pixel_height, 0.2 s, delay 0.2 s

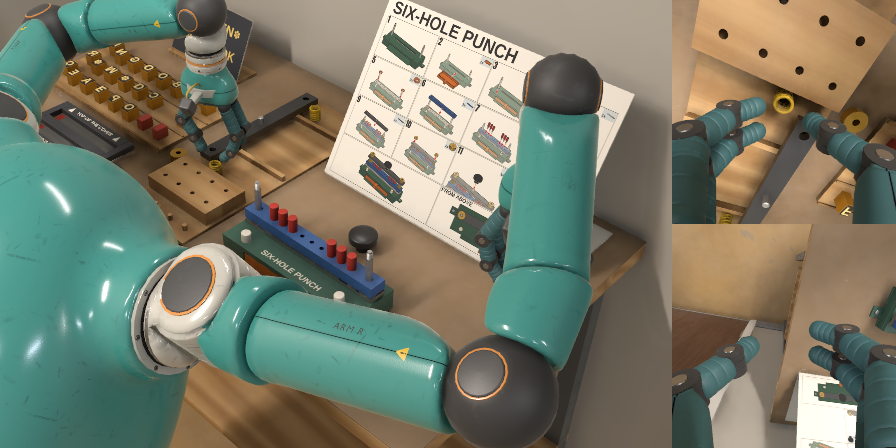R 215 696 758, 0 100 0, -86 0 50, 40, tips 0 -29 146, 12 28 146, -12 28 146. L -187 849 1223, 0 100 0, -93 0 38, 29, tips 0 24 145, 12 -22 146, -12 -23 146. Base. Camera 909, 0 64 77, 100 -1 0

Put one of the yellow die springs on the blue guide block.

R527274213500500500501t500500500i500500500m500500500 L213145059500500500488t500495500i500508500m500506500 B500500500
